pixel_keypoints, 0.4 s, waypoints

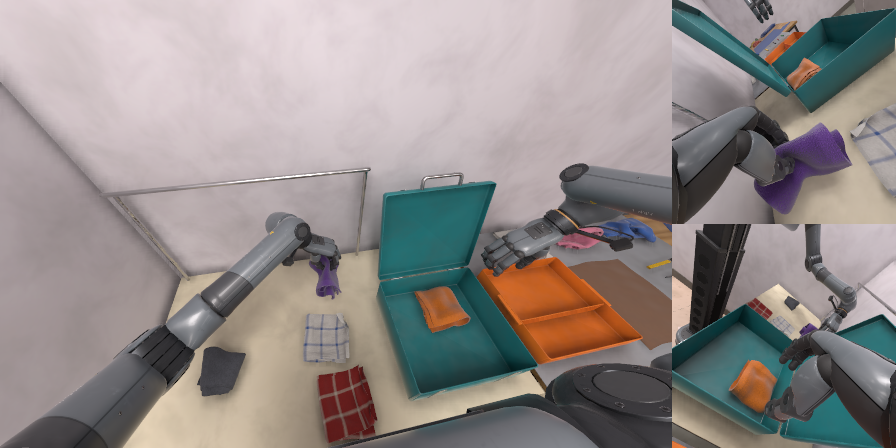R 448 111 583, -2 71 71, -98 11 -14, 59, tips 17 9 124, 27 85 125, 6 85 124, -16 86 121. L -34 137 732, 1 70 72, -98 14 -12, 10, tips 18 -37 122, 25 -63 124, 6 -64 124, -14 -60 122. Base. Head -10 45. Camera 756, 0 -71 -71

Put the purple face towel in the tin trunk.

R700516500684559501655565499t500500500i500499500m500500500r500500500 L489527474487563478493562477t501488496i499508498m500504498r500500499 B500500500
